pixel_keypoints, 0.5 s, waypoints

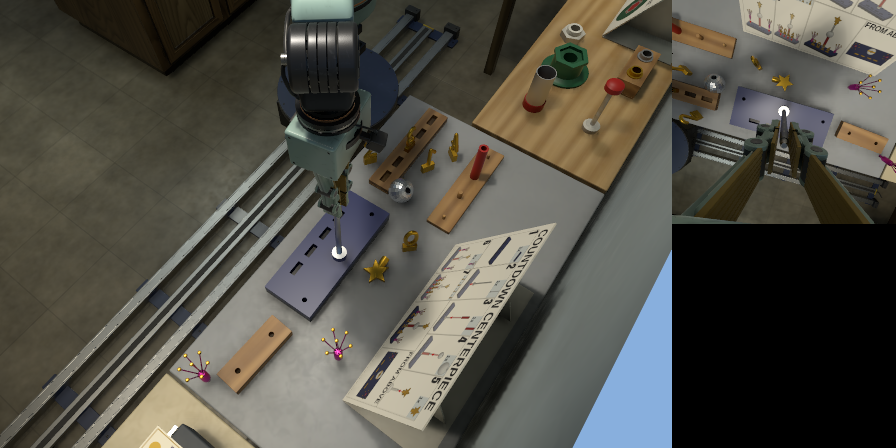R 0 -42 958, 4 49 87, -46 78 -41, 15. Base. Camera 1077, -4 -48 -87

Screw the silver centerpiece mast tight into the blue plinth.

R495405501508442509489488493 B500500500
